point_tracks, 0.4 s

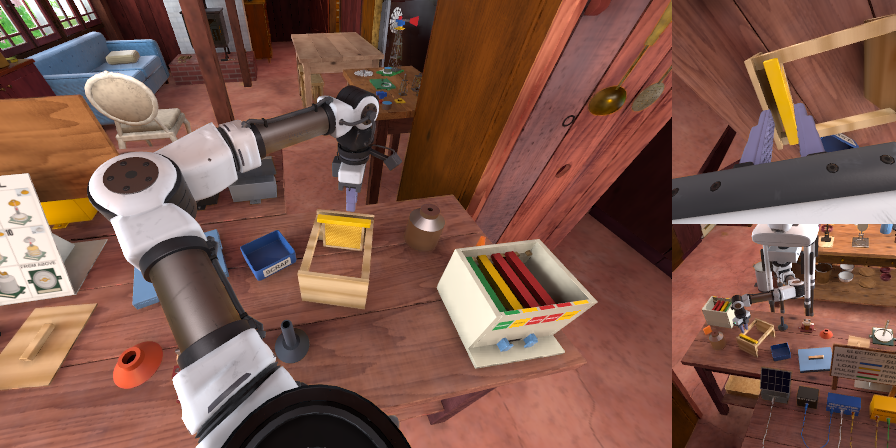R 39 -53 645, 0 71 70, -19 69 -70, 24. Base. Camera 599, 0 -71 -70
0: (353.0, 157.1, 0.561)
1: (352.3, 195.4, 0.661)
2: (349.5, 206.9, 0.630)
base: (0.000, 0.000, 0.000)

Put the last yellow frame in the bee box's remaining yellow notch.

0: (347.4, 164.0, 0.580)
1: (346.8, 200.3, 0.679)
2: (344.5, 211.7, 0.648)
